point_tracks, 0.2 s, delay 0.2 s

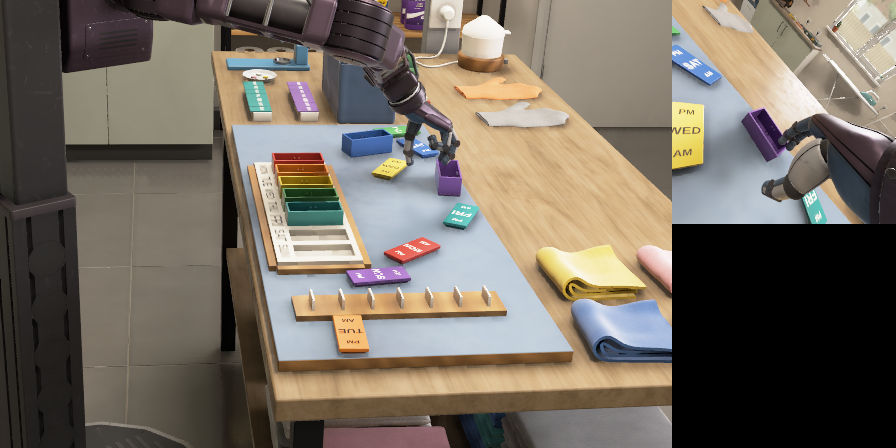R 159 -115 1953, -6 91 41, 94 -9 32, 50, tips 12 8 105, 20 71 106, 5 71 105, -8 34 56, -18 33 50. Base. Camera 773, 5 -91 -41
0: (432.5, 91.2, 1.904)
1: (407.7, 158.5, 1.942)
2: (444.4, 155.8, 1.965)
3: (0.012, 0.008, 0.105)
4: (0.020, 0.071, 0.106)
5: (0.005, 0.071, 0.105)
6: (-0.008, 0.034, 0.056)
7: (-0.018, 0.033, 0.050)
base: (0.000, 0.000, 0.000)

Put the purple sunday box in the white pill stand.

0: (456.5, 88.3, 1.946)
1: (430.6, 152.1, 1.994)
2: (469.7, 154.1, 1.995)
3: (0.012, 0.009, 0.105)
